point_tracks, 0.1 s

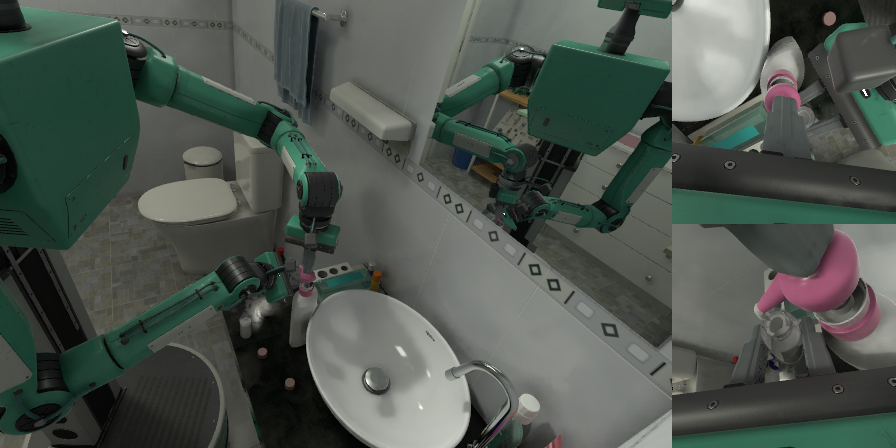R -98 135 927, 51 11 85, 37 87 -33, 30. L -65 103 837, -15 83 54, -96 -24 11, 0. Base. Camera 852, 13 -79 -60
0: (265.6, 276.2, 0.824)
1: (293.8, 266.6, 0.935)
2: (300.3, 284.1, 0.918)
10: (313.1, 224.3, 0.772)
11: (303.2, 265.8, 0.838)
12: (311.4, 268.0, 0.836)
base: (0.000, 0.000, 0.000)

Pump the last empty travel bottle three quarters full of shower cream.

0: (265.6, 276.2, 0.824)
1: (294.0, 267.4, 0.934)
2: (299.9, 283.3, 0.919)
10: (312.3, 230.7, 0.783)
11: (302.6, 271.1, 0.849)
12: (310.6, 273.2, 0.846)
